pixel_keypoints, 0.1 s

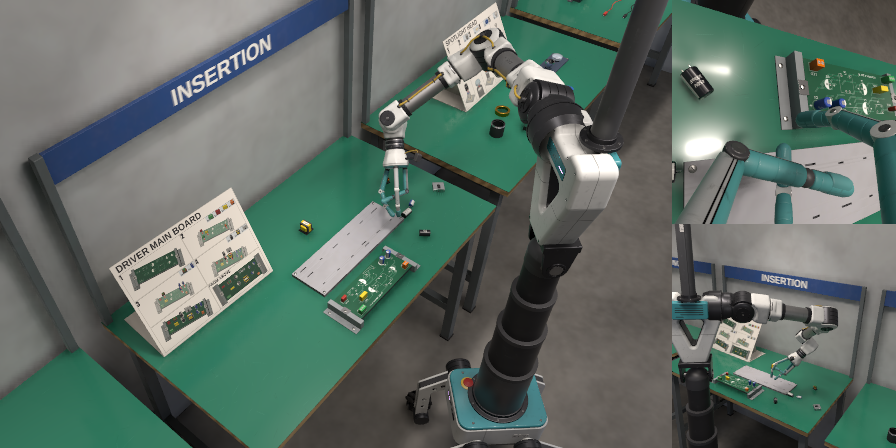R 199 -34 2009, 5 100 2, -92 6 -39, 49, tips 0 53 154, 17 10 199, -17 10 199. Base. Camera 1513, 0 -70 -71

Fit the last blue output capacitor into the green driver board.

R565415511576471504552471520t500500500i500500500m499500501 B500500500
